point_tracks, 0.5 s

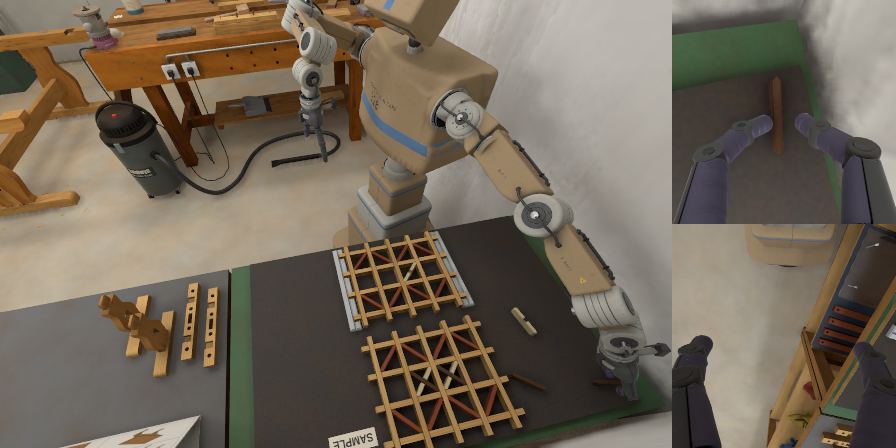R -67 -261 1004, 4 61 79, 44 70 -56, 126, tips 0 -74 146, 0 74 147. L 661 373 719, 45 72 53, -5 61 -79, 20, tips 0 18 146, 0 -18 147. Base. Camera 881, -4 -61 -79
0: (310.9, 111.5, 0.909)
1: (306.0, 132.3, 1.045)
2: (324.0, 156.9, 0.963)
3: (0.000, -0.074, 0.146)
4: (0.000, 0.074, 0.147)
10: (616.3, 355.3, 0.656)
11: (620.2, 389.1, 0.703)
12: (608.6, 372.0, 0.735)
13: (0.000, 0.018, 0.146)
14: (0.000, -0.018, 0.147)
base: (0.000, 0.000, 0.000)

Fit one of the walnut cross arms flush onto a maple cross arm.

0: (311.0, 111.6, 0.909)
1: (306.0, 132.5, 1.045)
2: (324.0, 157.1, 0.963)
10: (609.1, 355.7, 0.674)
11: (610.0, 384.4, 0.729)
12: (604.5, 376.0, 0.745)
13: (0.000, 0.008, 0.146)
14: (0.000, -0.009, 0.147)
